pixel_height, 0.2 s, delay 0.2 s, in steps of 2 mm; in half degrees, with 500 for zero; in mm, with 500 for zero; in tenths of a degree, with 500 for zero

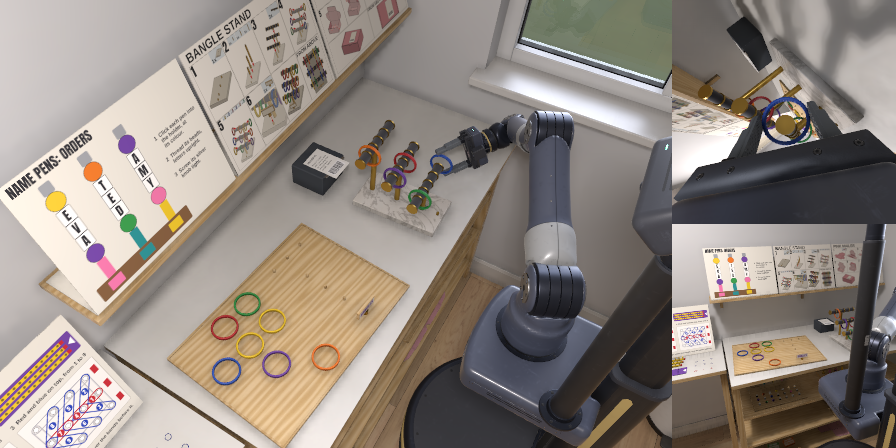R 313 1175 1204, -91 30 -30, 37 91 -20, 66. Base. Camera 2078, 0 77 64, 100 0 0

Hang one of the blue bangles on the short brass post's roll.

R435172451500500500491 B500500500
